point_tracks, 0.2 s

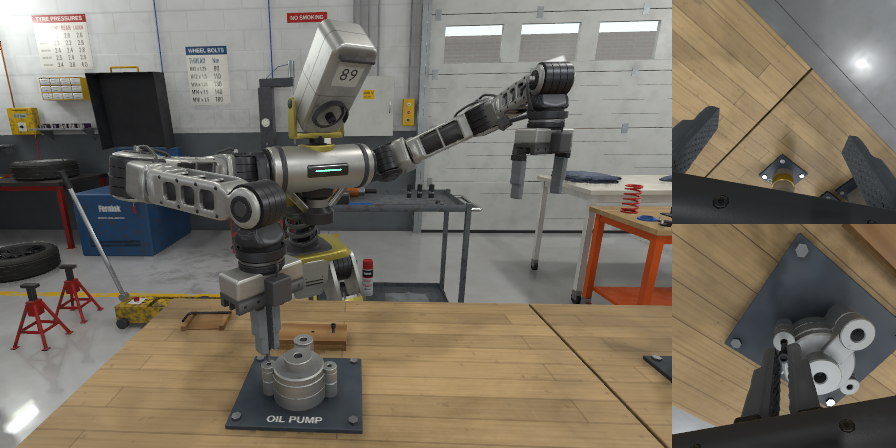R -102 175 547, 1 97 26, 69 -19 70, 9. L 405 -68 743, 1 97 26, 89 -12 43, 110. Base. Camera 404, -1 -97 -26
0: (261.2, 265.2, 0.517)
1: (258.3, 345.2, 0.537)
2: (274.1, 337.1, 0.557)
10: (544.1, 127.5, 0.712)
11: (556.5, 186.4, 0.771)
12: (514.1, 191.9, 0.715)
base: (0.000, 0.000, 0.000)

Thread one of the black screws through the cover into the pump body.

0: (260.7, 268.4, 0.519)
1: (260.3, 346.6, 0.542)
2: (271.3, 340.9, 0.556)
10: (544.1, 127.5, 0.712)
11: (556.5, 186.4, 0.771)
12: (514.0, 191.9, 0.714)
